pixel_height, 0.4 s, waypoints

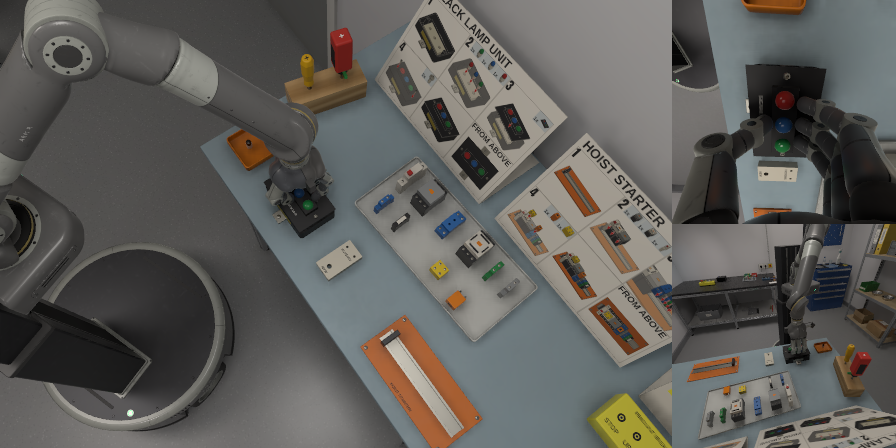R -78 1209 504, -1 100 0, 82 0 57, 30, tips 0 -27 175, 30 25 178, 0 26 178, -30 25 178. Camera 1287, 0 94 33, 100 0 0

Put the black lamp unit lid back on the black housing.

R298190076500500499485t500508498i500495499m500497500r500495499
